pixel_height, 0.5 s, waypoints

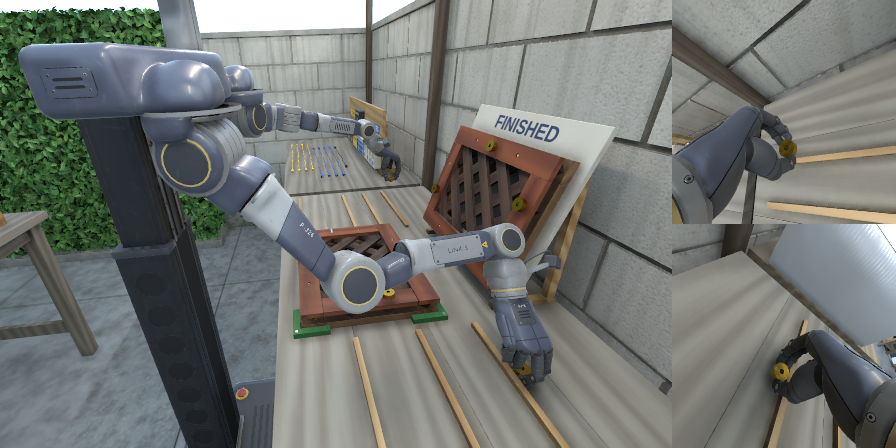R 327 519 432, 0 100 0, 13 0 -99, 22, tips 15 29 124, 24 66 126, 6 65 125, -10 40 59, -21 39 53. L 211 419 1307, 0 100 0, -89 0 -46, 22, tips 16 -29 124, 24 -65 126, 6 -65 125, -10 -43 56, -22 -42 51. Base. Camera 536, -2 43 90, 100 4 0

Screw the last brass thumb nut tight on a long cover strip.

R524344070500497500485t501510498i499495499m500496499r500501498l500502498 L381182114500528500485t502486496i499509498m500504499r500500500l501501500 B500500500
